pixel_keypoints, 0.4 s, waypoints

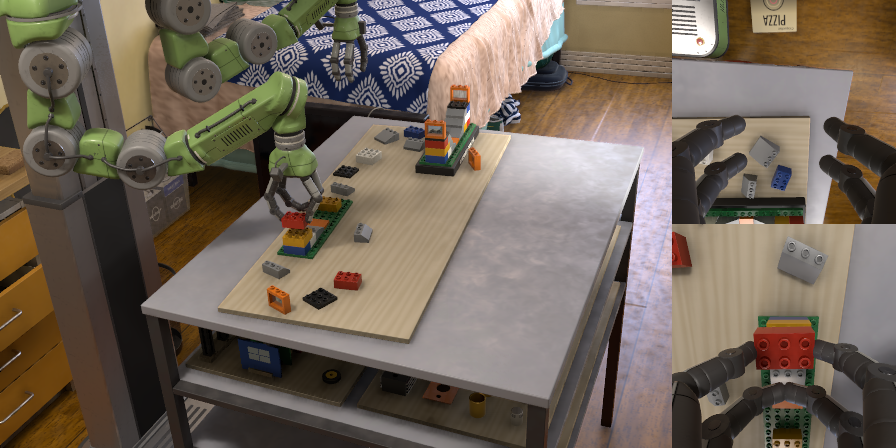R -77 -25 1766, 8 88 47, -95 -8 32, 40, tips 18 -27 146, 18 29 146, -18 5 139, -18 -5 139. L 38 -403 2275, 7 87 48, 39 -47 79, 64, tips 19 40 146, 18 -40 146, -18 -41 147, -18 41 147. Base. Camera 923, -7 -87 -48

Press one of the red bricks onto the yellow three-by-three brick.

R455405504471486506450482503t500538482i500448471m500476484r500524484 L511204500520262501507280498t500500500i500500500m500500500r500500500 B500500500
